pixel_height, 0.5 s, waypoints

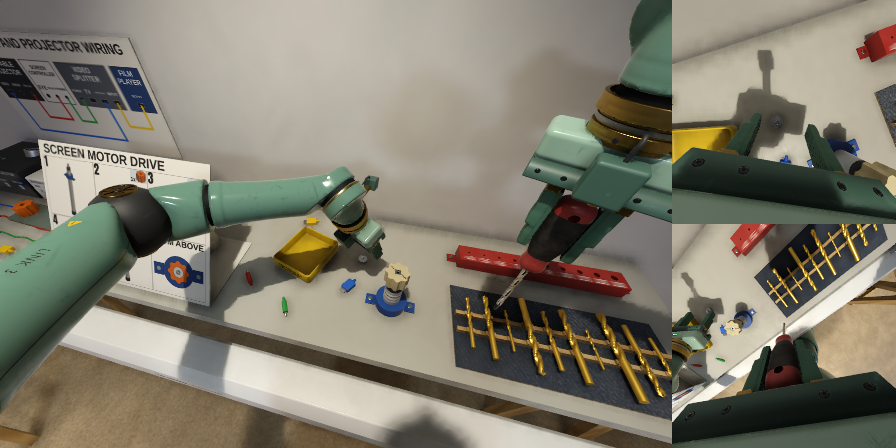R 237 215 198, -1 100 -2, 77 -1 -63, 32. L 70 454 406, 31 91 27, 66 -1 -75, 62. Base. Camera 524, 0 69 72, 100 0 0

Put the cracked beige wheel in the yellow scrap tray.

R548240308500500500468 L391250141499516501500 B500500500
